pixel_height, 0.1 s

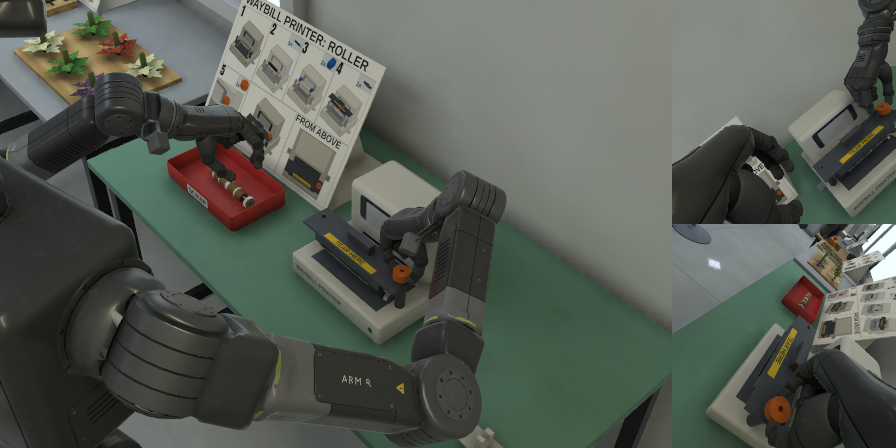R 100 928 935, 0 100 0, -68 0 73, 15, tips 15 27 124, 15 69 126, 7 44 74, -10 41 66, -21 39 60. L -153 810 1050, 34 94 7, -84 33 -42, 30, tips 14 -24 124, 24 -69 125, 6 -69 125, -10 -40 66, -22 -39 60. Base. Camera 1052, 0 66 75, 100 1 0

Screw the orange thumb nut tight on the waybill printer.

R401269124501485501485t500507498i501491498m500500498r500500499l500500498 L241166242t500500500i500500500m500500500l500500500 B500500500
